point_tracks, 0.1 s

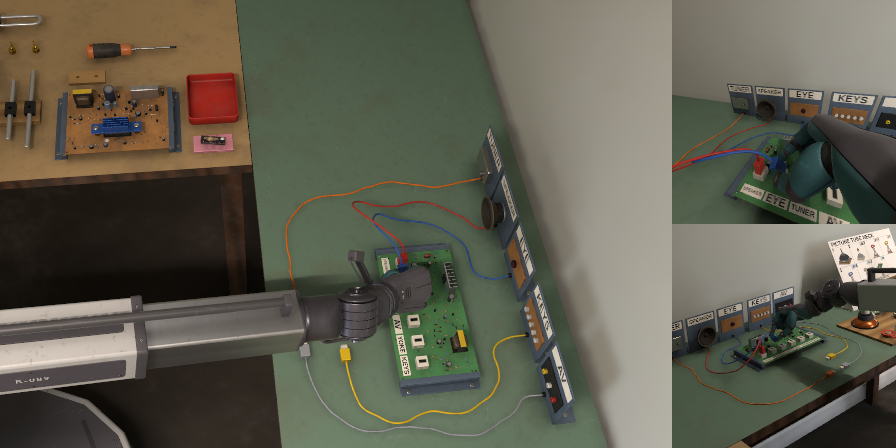R 126 90 1515, -8 -14 99, 99 -14 6, 0, tips 14 35 122, 17 63 122, 7 32 70, -8 29 65, -17 31 57. Base. Camera 1396, 7 -53 -84
0: (413.0, 284.1, 1.397)
1: (396.7, 271.4, 1.514)
2: (407.2, 269.9, 1.516)
3: (0.014, 0.035, 0.122)
4: (0.017, 0.063, 0.122)
5: (0.007, 0.032, 0.070)
6: (-0.008, 0.029, 0.065)
7: (-0.017, 0.031, 0.057)
base: (0.000, 0.000, 0.000)

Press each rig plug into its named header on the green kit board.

0: (420.9, 290.0, 1.405)
1: (400.5, 272.8, 1.520)
2: (410.8, 271.7, 1.522)
3: (0.016, 0.043, 0.118)
4: (0.017, 0.056, 0.120)
5: (0.008, 0.032, 0.070)
6: (-0.008, 0.029, 0.063)
7: (-0.017, 0.031, 0.058)
